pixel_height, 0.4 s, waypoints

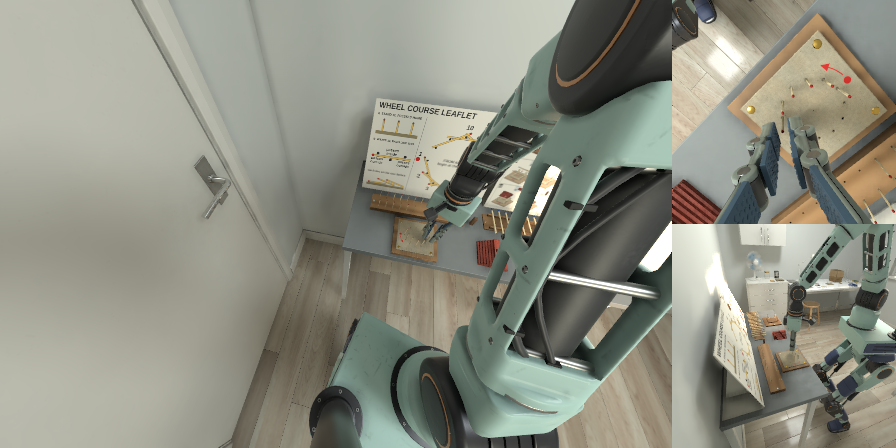R 284 581 338, 1 100 0, -74 1 68, 12. Camera 648, 0 84 54, 100 0 0

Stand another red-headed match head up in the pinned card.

R431232077500500500499
